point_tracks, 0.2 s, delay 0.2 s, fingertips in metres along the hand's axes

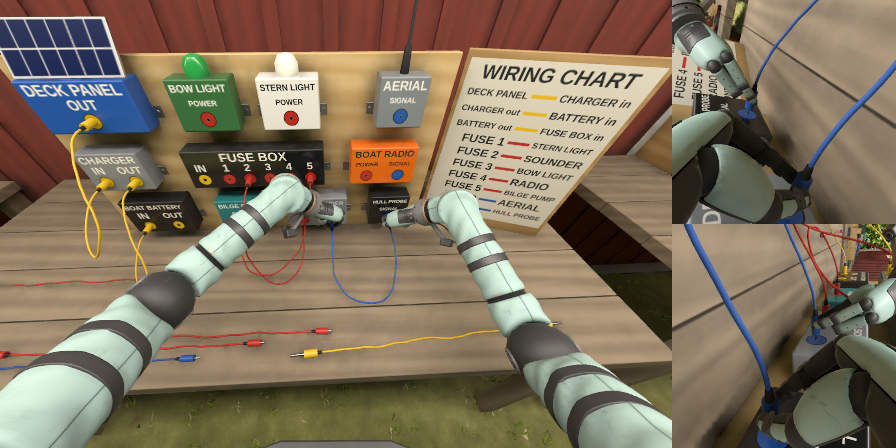R 153 -2 692, -6 9 99, -100 6 -7, 2, tips 13 29 104, 13 50 106, 5 38 53. L -12 2 685, -1 33 94, -100 3 -2, 1, tips 13 -30 104, 14 -49 106, 6 -37 53. Base. Head 0 36. Camera 561, 0 -72 -70
0: (402.8, 217.6, 0.573)
1: (392.4, 222.0, 0.693)
2: (384.7, 222.4, 0.691)
3 thumb: (0.013, 0.029, 0.104)
4 index: (0.013, 0.050, 0.106)
5 middle: (0.005, 0.038, 0.053)
10: (330.7, 206.6, 0.572)
11: (327.2, 223.6, 0.685)
12: (334.6, 223.4, 0.685)
13 thumb: (0.013, -0.030, 0.104)
14 index: (0.014, -0.049, 0.106)
15 middle: (0.006, -0.037, 0.053)
base: (0.000, 0.000, 0.000)
head: (-0.002, 0.631)

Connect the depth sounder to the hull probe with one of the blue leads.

0: (402.7, 216.7, 0.576)
1: (392.0, 221.3, 0.696)
2: (385.1, 221.7, 0.694)
3 thumb: (0.013, 0.039, 0.101)
4 index: (0.015, 0.040, 0.102)
10: (330.3, 205.0, 0.575)
11: (327.1, 222.7, 0.687)
12: (334.2, 222.6, 0.688)
13 thumb: (0.014, -0.046, 0.098)
14 index: (0.016, -0.033, 0.100)
head: (-0.005, 0.628)
